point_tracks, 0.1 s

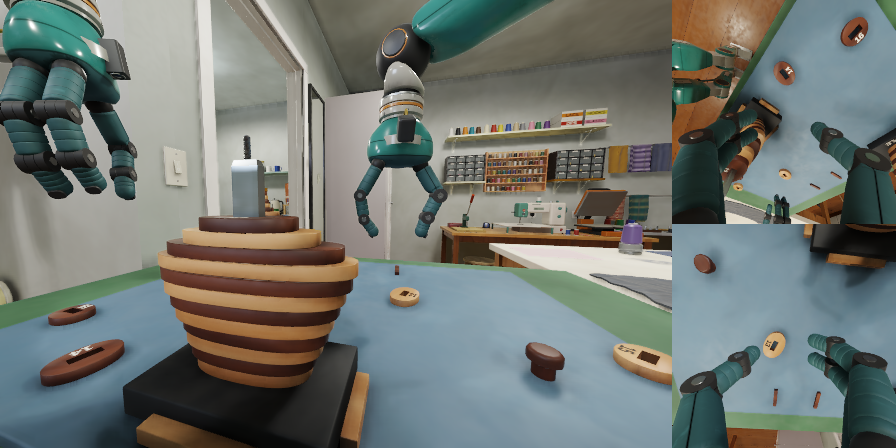R 89 3 329, -1 100 8, -99 -2 12, 52, tips 0 -35 145, 12 34 146, -12 34 146. L -234 -42 225, 16 98 11, -33 -5 94, 59, tips 0 39 145, 12 -37 147, -12 -37 146. Base. Head 0 5. Camera 1034, 0 -100 -9
0: (398.5, 141.4, 0.319)
1: (421.2, 225.9, 0.324)
2: (370.6, 224.7, 0.333)
3: (0.000, -0.035, 0.145)
4: (0.012, 0.034, 0.146)
5: (-0.012, 0.034, 0.146)
10: (67.8, 53.7, 0.212)
11: (123.8, 185.2, 0.262)
12: (71.6, 174.8, 0.187)
13: (0.000, 0.039, 0.145)
14: (0.012, -0.037, 0.147)
15: (-0.012, -0.037, 0.146)
base: (0.000, 0.000, 0.000)
head: (0.000, 0.087)

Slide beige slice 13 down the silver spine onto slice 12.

0: (405.9, 176.0, 0.353)
1: (426.5, 253.7, 0.347)
2: (380.9, 248.5, 0.381)
5: (-0.012, 0.035, 0.146)
10: (67.8, 53.6, 0.212)
11: (124.0, 185.2, 0.262)
12: (71.3, 174.7, 0.187)
14: (0.012, -0.038, 0.147)
15: (-0.012, -0.038, 0.146)
head: (0.000, 0.090)
